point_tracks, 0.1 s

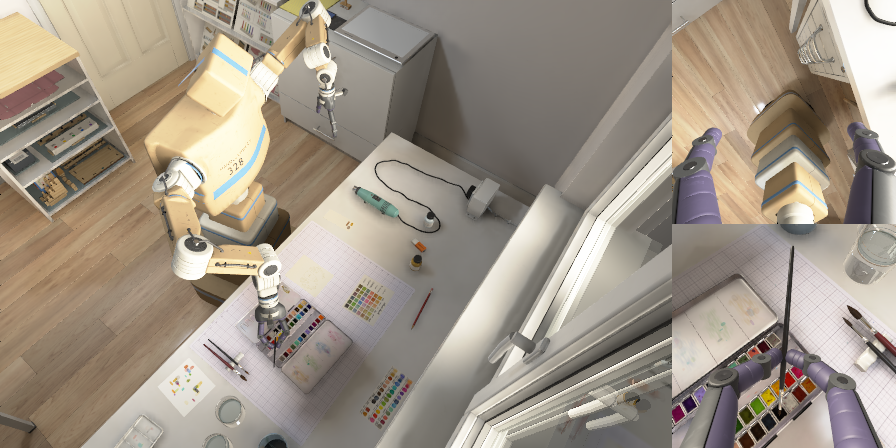R -189 372 1354, 7 93 37, -99 11 -9, 2, tips 0 -9 146, 0 9 146. L -38 -406 1737, -3 55 84, 45 75 -48, 126, tips 0 75 146, 0 -74 147. Base. Camera 1406, 2 -55 -84
0: (269.1, 310.0, 1.310)
1: (277.4, 342.7, 1.355)
2: (270.4, 343.6, 1.353)
3: (0.000, -0.009, 0.146)
4: (0.000, 0.009, 0.146)
10: (325.6, 97.0, 1.637)
11: (333.7, 132.8, 1.702)
12: (317.3, 109.3, 1.772)
13: (0.000, 0.075, 0.146)
14: (0.000, -0.074, 0.147)
base: (0.000, 0.000, 0.000)

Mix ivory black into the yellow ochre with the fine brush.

0: (267.7, 310.9, 1.309)
1: (275.6, 343.6, 1.353)
2: (269.2, 344.4, 1.352)
3: (0.000, -0.003, 0.143)
4: (0.000, -0.002, 0.141)
10: (325.6, 97.0, 1.636)
11: (333.7, 132.8, 1.702)
12: (317.4, 109.3, 1.772)
